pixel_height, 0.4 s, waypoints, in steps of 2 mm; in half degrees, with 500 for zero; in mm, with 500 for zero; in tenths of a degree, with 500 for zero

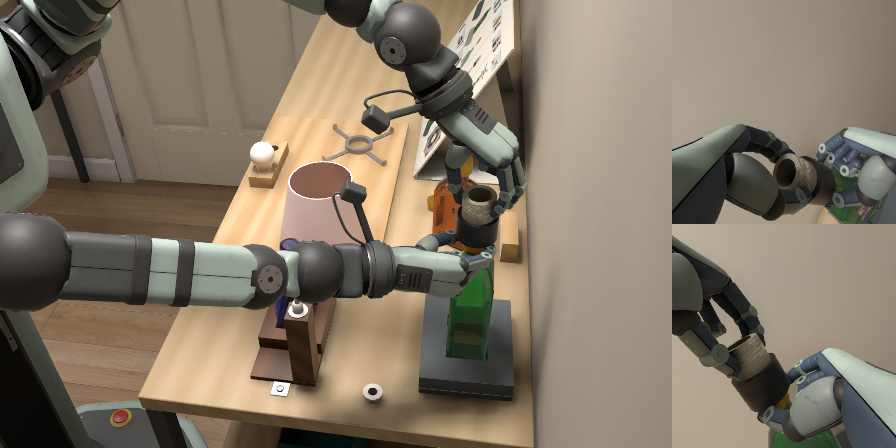R 135 557 624, 66 20 73, 74 1 -67, 14, tips 14 21 104, 14 58 105, 5 38 53, -8 36 46. L 137 496 627, 0 100 0, -88 1 48, 30, tips 12 -18 104, 20 -61 105, 5 -61 105, -8 -34 51. Base. Camera 1545, -3 64 77, 100 5 0

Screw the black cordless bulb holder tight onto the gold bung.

R473243493500500500486t504539479i506461477m500500500r500500500 L479201524500595500485t501486497i498509498m500508498r500499497 B500500500
